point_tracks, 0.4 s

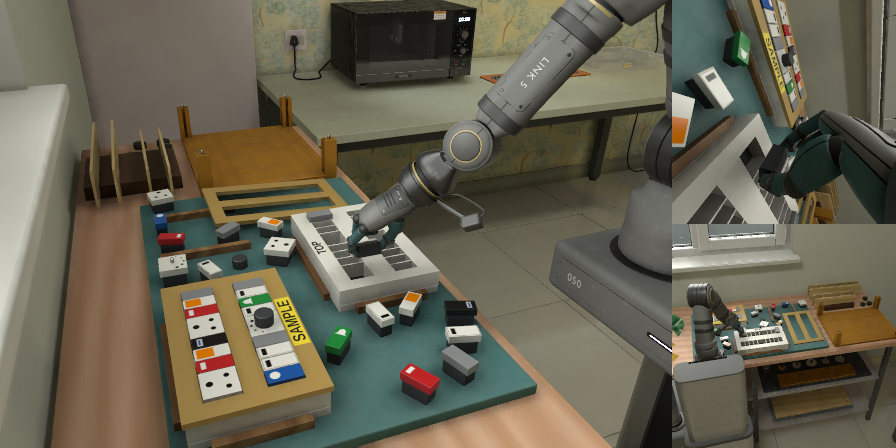R 48 33 843, -16 57 80, -94 15 -29, 19, tips 13 17 104, 13 61 105, 5 37 53. Base. Camera 1321, 0 -89 -46
0: (386.4, 195.5, 0.747)
1: (379.6, 243.2, 0.849)
2: (355.2, 247.4, 0.837)
3: (0.013, 0.017, 0.104)
4: (0.013, 0.061, 0.105)
5: (0.005, 0.037, 0.053)
base: (0.000, 0.000, 0.000)

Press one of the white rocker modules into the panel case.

0: (387.7, 201.1, 0.804)
1: (370.0, 224.9, 0.918)
2: (356.1, 227.3, 0.911)
3: (0.014, 0.033, 0.101)
4: (0.015, 0.046, 0.101)
5: (0.005, 0.037, 0.054)
